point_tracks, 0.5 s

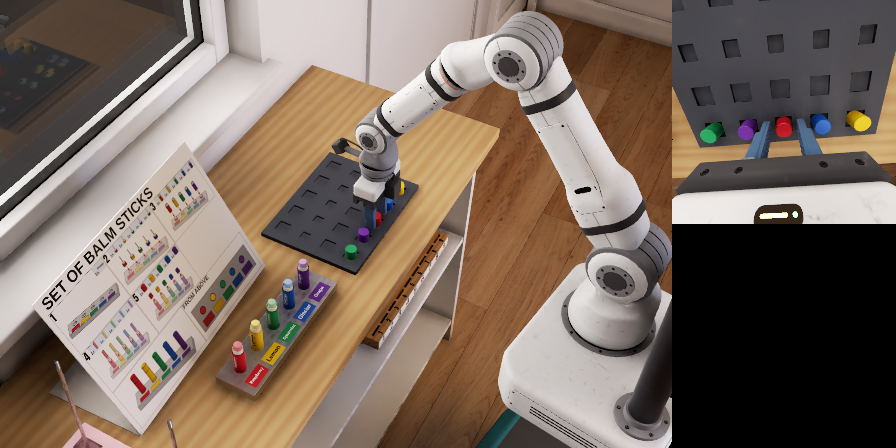R 81 -16 1854, 1 70 72, 49 -63 60, 36. Camera 2148, 0 -70 -72
0: (376.4, 170.9, 1.768)
1: (368.5, 223.6, 1.838)
2: (381.4, 206.2, 1.871)

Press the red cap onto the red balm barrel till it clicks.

0: (376.5, 170.8, 1.768)
1: (372.7, 217.8, 1.848)
2: (377.3, 211.6, 1.861)
